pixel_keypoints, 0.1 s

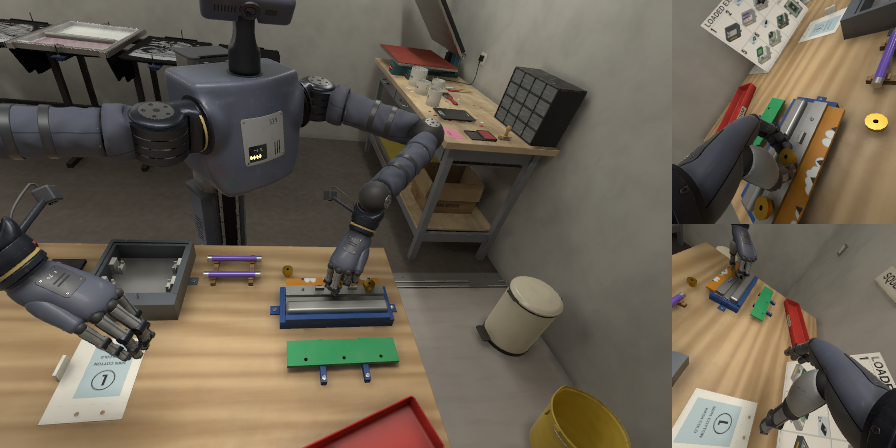R -339 157 499, -13 78 61, 99 16 1, 96, tips 15 -12 123, 21 106 124, 4 106 125, -13 107 122, -28 104 102. L 3 139 804, -12 78 62, 45 -51 73, 20, tips 14 -29 124, 23 -64 125, 6 -65 124, -10 -42 56, -22 -42 51. Base. Camera 670, 13 -78 -61

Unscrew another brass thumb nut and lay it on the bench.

R245573500 L507531500501581494499593506t503488497i499505499m500504498r500500501l500500500 B500500500
